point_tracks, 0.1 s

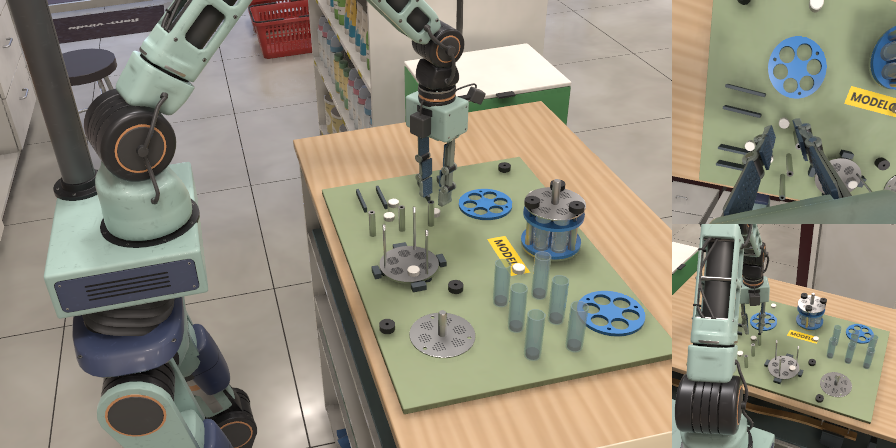R 182 -64 1428, 6 83 56, 66 39 -64, 34. Base. Camera 832, -7 -82 -56
0: (435.4, 129.5, 1.361)
1: (423.5, 182.7, 1.446)
2: (445.6, 193.5, 1.411)
base: (0.000, 0.000, 0.000)

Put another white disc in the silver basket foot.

0: (434.9, 135.1, 1.365)
1: (423.6, 187.6, 1.450)
2: (445.5, 198.4, 1.415)
